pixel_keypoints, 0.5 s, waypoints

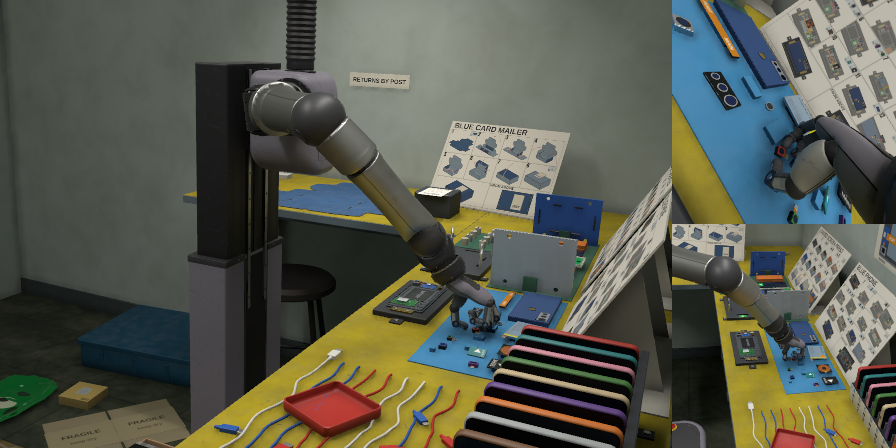R 254 200 1349, -4 97 24, 98 8 -18, 9, tips 14 24 91, 15 55 91, 5 37 62, -8 34 55. Base. Camera 515, 4 -97 -24

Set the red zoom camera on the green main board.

R633566500618657499637659501t500499500m500500499r500500499 B500500500
